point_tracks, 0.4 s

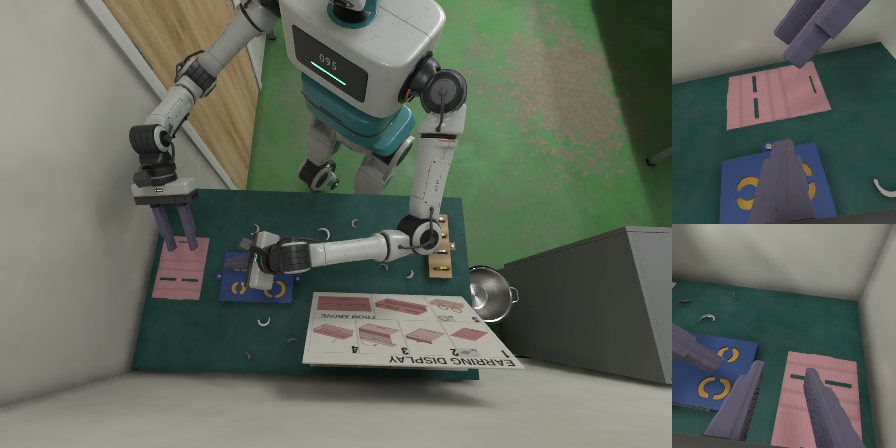R -384 53 768, 6 91 41, -100 5 5, 44. L -278 106 812, -74 14 65, 9 -95 31, 0. Base. Camera 892, 2 -29 -96
0: (167.6, 199.0, 0.719)
1: (193.9, 243.5, 0.767)
2: (169.0, 244.6, 0.770)
10: (256.1, 260.3, 0.733)
11: (230.7, 259.2, 0.815)
12: (229.2, 266.7, 0.808)
base: (0.000, 0.000, 0.000)

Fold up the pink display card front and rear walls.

0: (161.1, 223.8, 0.759)
1: (184.4, 263.2, 0.819)
2: (160.5, 262.3, 0.819)
10: (231.3, 263.9, 0.734)
11: (213.5, 264.9, 0.824)
12: (212.4, 272.5, 0.818)
